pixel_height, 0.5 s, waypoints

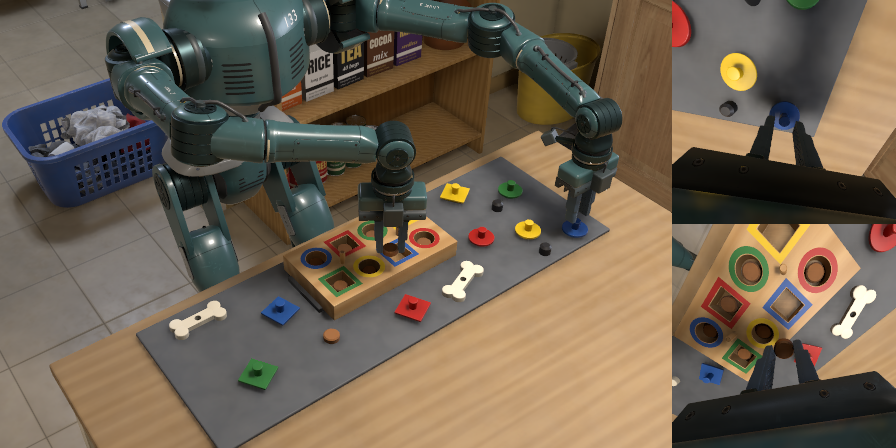R 78 967 1078, 0 100 0, 100 0 1, 26. L 440 1014 1215, 0 100 0, 82 0 57, 27. Base. Camera 1073, -1 65 76, 100 2 0

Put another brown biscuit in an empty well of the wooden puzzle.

R397237077500500500496 L577211058 B500500500
